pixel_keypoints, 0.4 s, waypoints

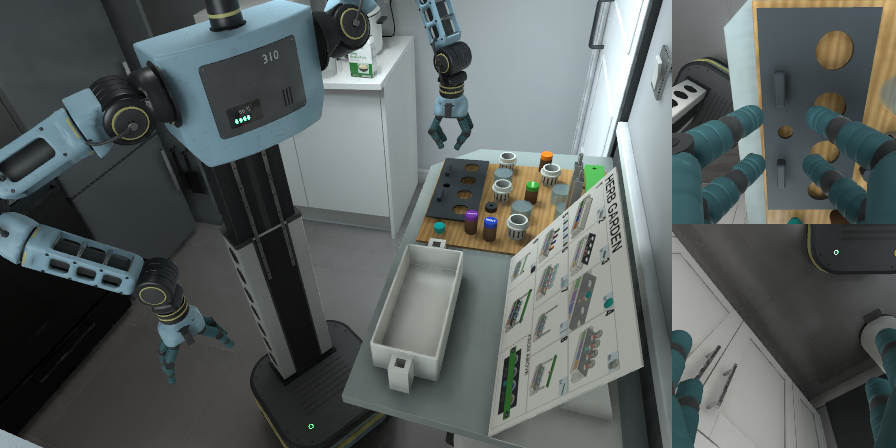R -290 273 955, 14 77 63, 81 -45 38, 112, tips 19 -66 131, 19 66 131, -19 66 131, -19 -66 131. L 306 -221 1219, 14 77 63, 92 14 -37, 25, tips 19 21 131, 19 -21 131, -19 -21 131, -19 21 131. Base. Camera 761, -14 -77 -62

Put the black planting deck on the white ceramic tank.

R341638500332720500390667500i500500500m500500500 L612359556617417554604415551t500500500i500500500m500500500r500500500
